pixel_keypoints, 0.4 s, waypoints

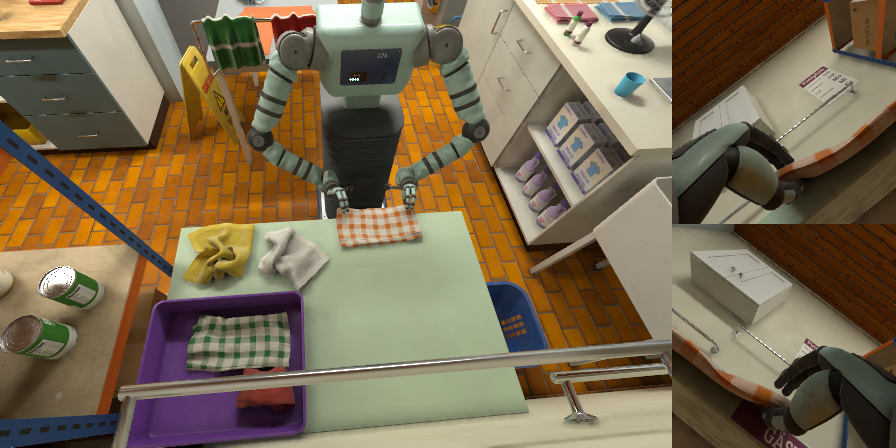R 31 -42 1024, 28 90 -33, 2 -35 -94, 24, tips 13 22 104, 18 58 105, 4 59 105. L 242 -53 1035, -13 93 -35, -2 35 94, 19, tips 13 -25 103, 17 -55 105, 4 -59 105. Base. Camera 1716, 1 -50 -86

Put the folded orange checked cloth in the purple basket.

R498435499508485497509479506t500501501i500498500m500498500 L572430499569480497571475506t499499501i500502500m500507500 B500500500
